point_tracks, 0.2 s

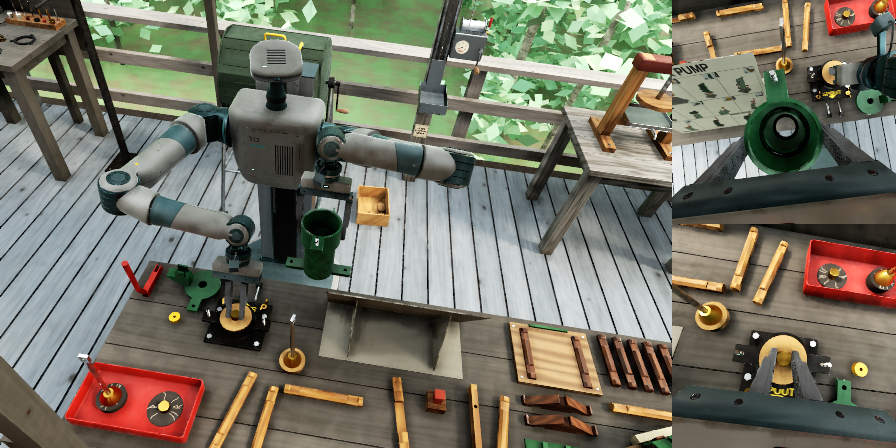R -288 256 1278, -13 92 36, -99 -15 4, 26. L -41 20 1238, -11 85 52, -99 -15 4, 112. Base. Camera 1206, 8 -69 -72
0: (236.3, 275.6, 1.235)
1: (242.2, 313.9, 1.277)
2: (226.3, 311.3, 1.279)
10: (324.5, 192.0, 1.176)
11: (296.8, 226.7, 1.241)
12: (343.7, 233.9, 1.236)
base: (0.000, 0.000, 0.000)

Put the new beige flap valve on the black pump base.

0: (236.6, 276.7, 1.241)
1: (240.8, 314.5, 1.283)
2: (228.3, 312.5, 1.285)
10: (324.6, 190.1, 1.173)
11: (298.7, 225.2, 1.237)
12: (342.0, 232.0, 1.233)
